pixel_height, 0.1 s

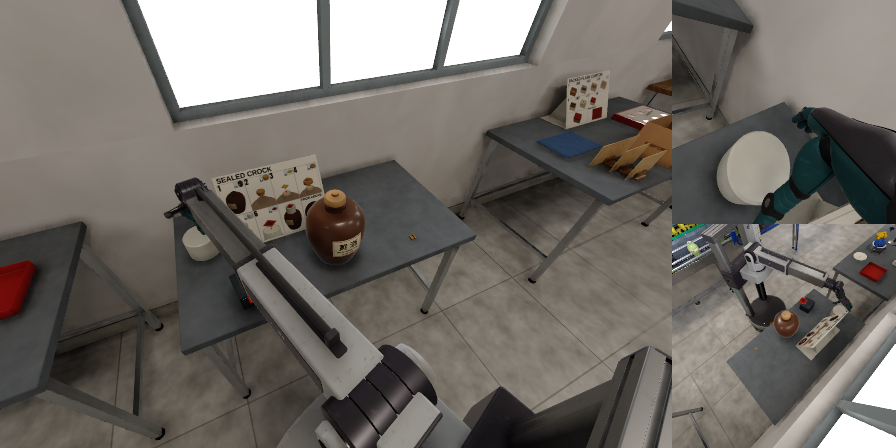R -530 740 741, 4 100 -4, -72 6 70, 93, tips 15 -28 111, 21 122 107, 4 124 110, -12 124 107, -30 118 84. Base. Head -42 45. Camera 885, 0 71 71, 100 0 0

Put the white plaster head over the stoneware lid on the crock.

R195230112t500499499i500500500m500500500r500500500 B500500500
